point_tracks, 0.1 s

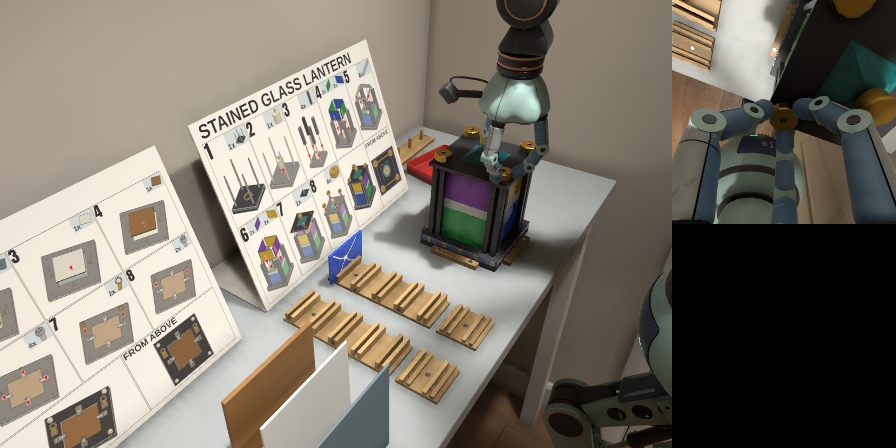R 250 -82 853, 3 81 58, 67 -45 59, 21, tips 0 -19 146, 16 8 147, -15 10 146. Base. Camera 1396, -3 -81 -58
0: (514.4, 91.6, 0.783)
1: (495.5, 173.3, 0.841)
2: (509.2, 162.6, 0.865)
3: (0.000, -0.019, 0.146)
4: (0.016, 0.008, 0.147)
5: (-0.015, 0.010, 0.146)
base: (0.000, 0.000, 0.000)

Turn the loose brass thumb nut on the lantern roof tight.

0: (514.4, 91.6, 0.783)
1: (497.9, 171.2, 0.845)
2: (506.8, 164.5, 0.860)
3: (0.000, -0.003, 0.139)
4: (-0.006, 0.000, 0.135)
5: (0.000, -0.004, 0.135)
